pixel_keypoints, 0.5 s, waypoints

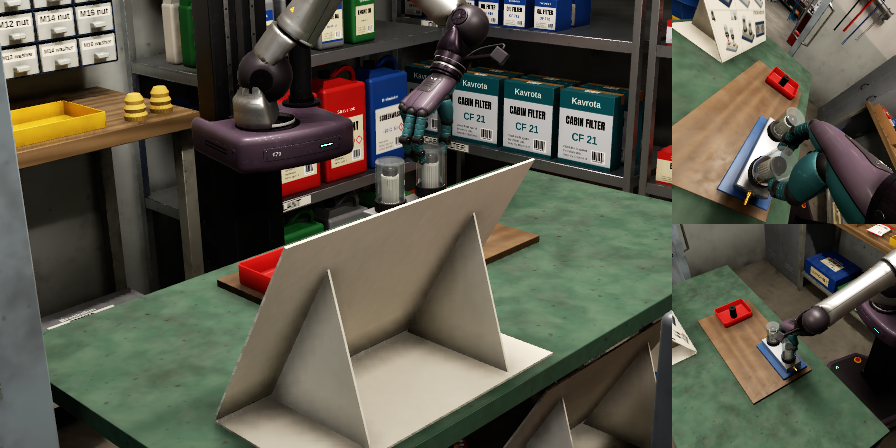R 167 -127 1787, 4 94 33, -76 24 -60, 43, tips 15 17 124, 24 75 125, 7 75 125, -10 42 56, -22 42 51. Base. Camera 629, -3 -94 -34

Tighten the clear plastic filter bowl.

R593293500606394484580390516t502522495i499489498m499490498r500501500l500500500 B500500500
